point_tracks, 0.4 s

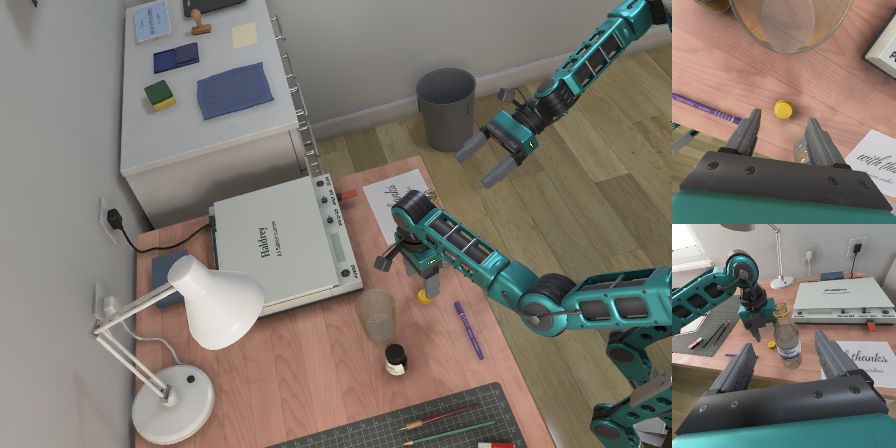R 280 -112 1359, -74 67 8, -46 -59 66, 82. L 178 116 1388, 18 67 72, -46 -59 67, 62. Camera 1919, -19 -67 -72
0: (519.2, 127.0, 1.349)
1: (489.4, 181.5, 1.325)
2: (459.2, 154.3, 1.393)
10: (416.0, 241.1, 1.302)
11: (410.7, 266.6, 1.415)
12: (432.6, 292.3, 1.360)

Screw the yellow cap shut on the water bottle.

0: (519.2, 127.0, 1.349)
1: (489.5, 181.5, 1.325)
2: (459.2, 154.3, 1.393)
10: (417.5, 251.0, 1.321)
11: (413.7, 277.1, 1.430)
12: (432.2, 299.0, 1.383)
